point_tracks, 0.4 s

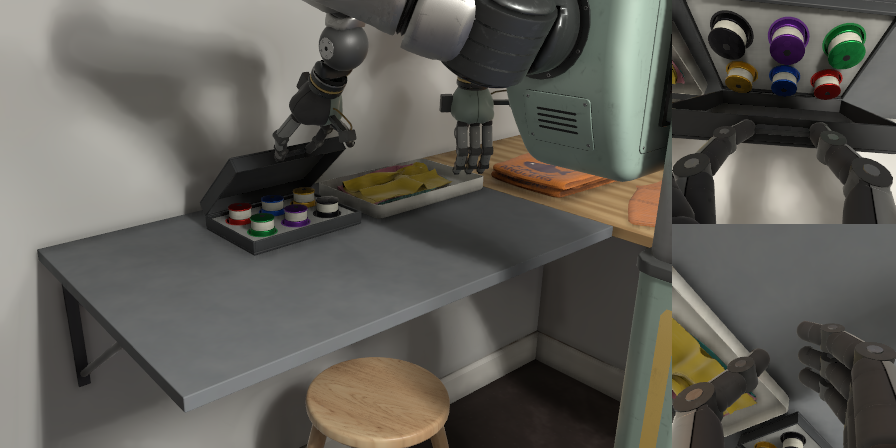R 247 -119 1334, 0 89 46, 11 45 -88, 24, tips 0 -21 145, 23 20 147, 0 20 147, -23 19 147. L -70 -135 1249, -35 60 72, -78 24 -58, 47, tips 0 32 150, 23 -103 128, 0 -33 150, -23 -103 129. Base. Camera 479, -1 -94 -35
0: (470.7, 99.0, 1.279)
1: (462.0, 156.2, 1.353)
2: (468.3, 164.8, 1.314)
3: (0.000, -0.021, 0.145)
4: (0.023, 0.020, 0.147)
5: (0.000, 0.020, 0.147)
6: (-0.023, 0.019, 0.147)
10: (318.1, 98.0, 1.162)
11: (280.1, 150.5, 1.229)
12: (310.5, 143.9, 1.268)
13: (0.000, 0.032, 0.150)
14: (0.023, -0.103, 0.128)
15: (0.000, -0.033, 0.150)
16: (-0.023, -0.103, 0.129)
base: (0.000, 0.000, 0.000)

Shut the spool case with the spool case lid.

0: (470.7, 99.1, 1.279)
1: (462.0, 156.2, 1.353)
2: (468.3, 164.9, 1.314)
3: (0.000, -0.022, 0.145)
4: (0.023, 0.019, 0.147)
6: (-0.023, 0.020, 0.147)
10: (333.4, 131.4, 1.151)
11: (295.3, 177.8, 1.226)
12: (318.6, 172.0, 1.255)
13: (0.000, 0.028, 0.149)
15: (0.000, -0.028, 0.149)
